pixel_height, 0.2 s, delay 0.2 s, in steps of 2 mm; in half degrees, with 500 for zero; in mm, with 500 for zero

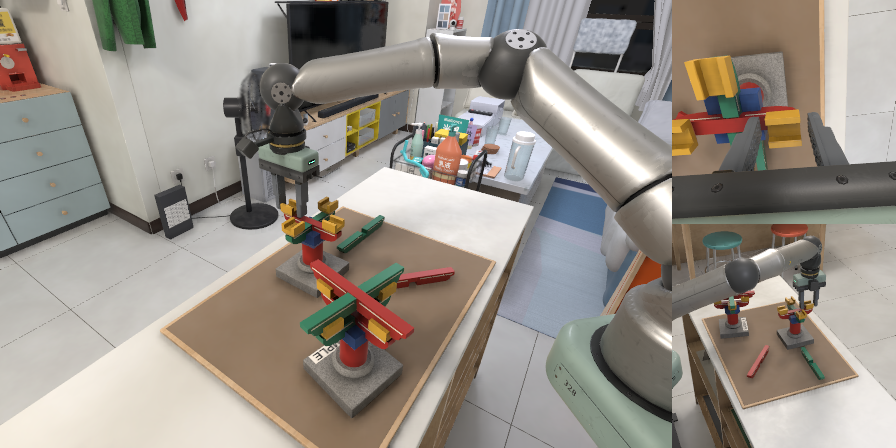R -83 359 646, 1 100 0, -80 1 60, 44. Camera 1283, 1 53 85, 100 -1 0

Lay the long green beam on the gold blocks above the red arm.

R293194473500499500501
